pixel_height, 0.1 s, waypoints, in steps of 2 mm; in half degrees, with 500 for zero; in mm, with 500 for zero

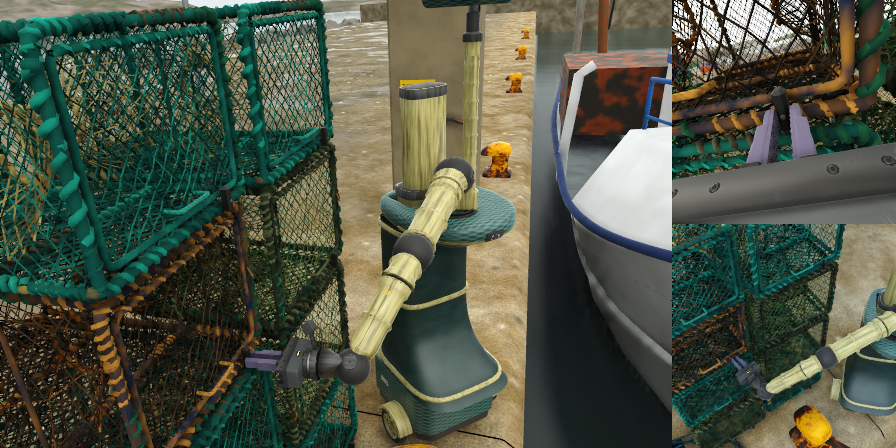R -237 709 928, -98 0 20, 20 0 98, 14. Camera 1478, -3 40 92, 100 8 0

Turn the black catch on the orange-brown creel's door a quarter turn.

R252358385529500494486
